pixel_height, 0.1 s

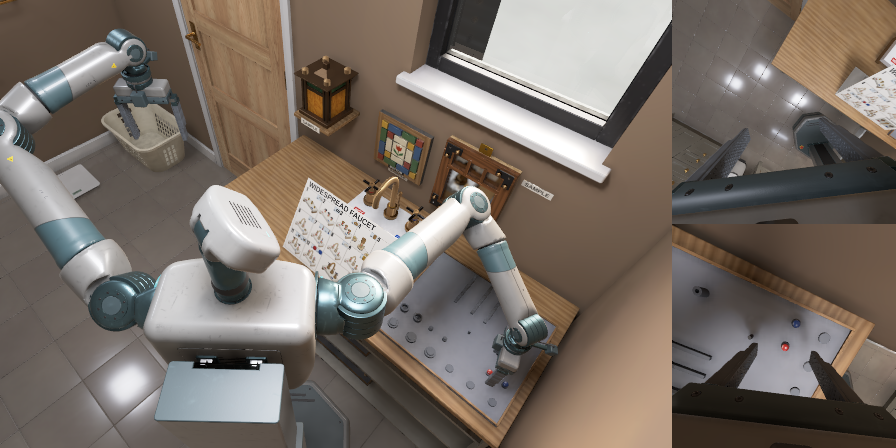R 501 1214 440, -1 100 0, -45 0 -89, 96. L -490 764 941, 0 100 0, 100 0 -2, 128. Base. Camera 1279, 2 78 63, 100 -2 0

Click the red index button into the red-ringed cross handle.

R493367055499501500500 L159133515 B500500500
